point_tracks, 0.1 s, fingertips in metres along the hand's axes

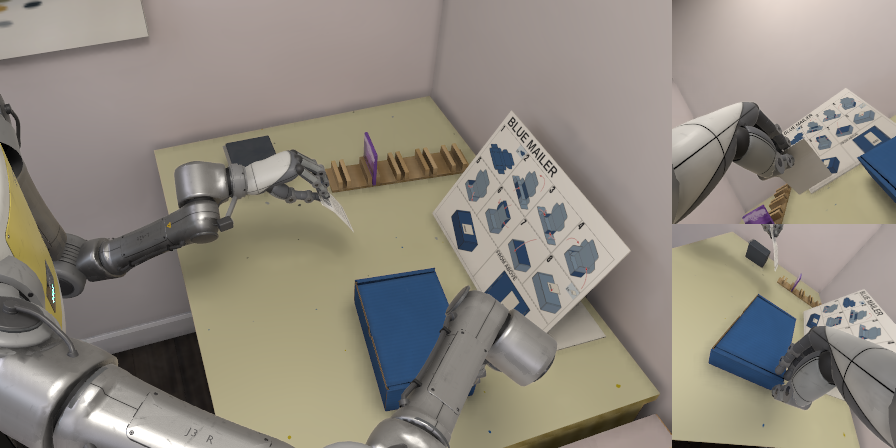R 217 240 1079, 0 73 68, -6 -68 73, 16, tips 16 34 134, 25 67 136, 6 66 136, -11 67 132. L -30 -59 1258, 72 34 60, -64 64 41, 0, tips 18 -44 133, 24 -56 135, 6 -55 134, -11 -51 130. Base. Camera 1074, 1 -71 -71
0: (478.4, 323.7, 0.997)
1: (469.6, 379.0, 1.065)
2: (464.9, 360.5, 1.092)
3 thumb: (0.016, 0.034, 0.134)
4 index: (0.025, 0.067, 0.136)
5 middle: (0.006, 0.066, 0.136)
6 ring: (-0.011, 0.067, 0.132)
10: (270.4, 167.7, 1.186)
11: (316.1, 195.5, 1.262)
12: (322.8, 188.6, 1.254)
13 thumb: (0.018, -0.044, 0.133)
14 index: (0.024, -0.056, 0.135)
15 middle: (0.006, -0.055, 0.134)
16 ring: (-0.011, -0.051, 0.130)
base: (0.000, 0.000, 0.000)

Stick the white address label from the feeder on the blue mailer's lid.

0: (478.4, 323.5, 0.997)
1: (469.6, 378.9, 1.065)
2: (465.0, 360.3, 1.092)
3 thumb: (0.016, 0.035, 0.134)
4 index: (0.025, 0.067, 0.135)
10: (288.3, 183.6, 1.157)
11: (334.1, 211.3, 1.233)
12: (341.1, 204.4, 1.224)
13 thumb: (0.014, -0.057, 0.128)
14 index: (0.023, -0.047, 0.132)
15 middle: (0.006, -0.049, 0.131)
